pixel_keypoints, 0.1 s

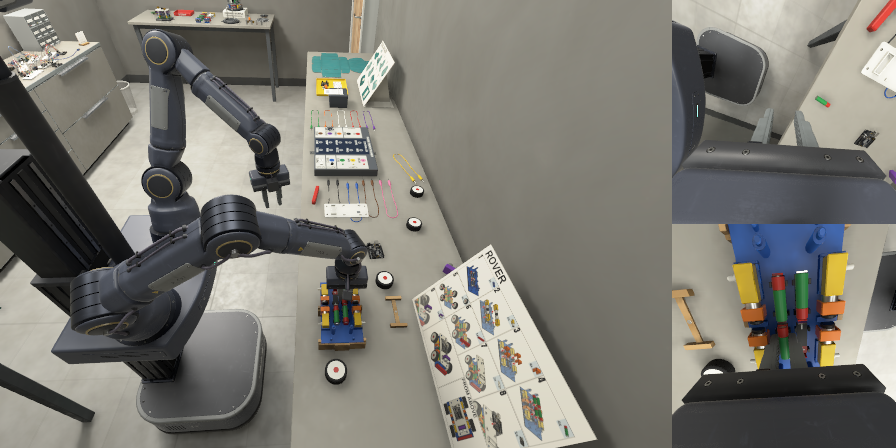R 25 215 915, -4 71 71, -100 1 -7, 13. L -201 -70 986, -4 70 71, 92 -24 29, 30. Base. Camera 853, 4 -70 -71

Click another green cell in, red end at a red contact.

R510566488516602491500602490 L432420500 B500500500
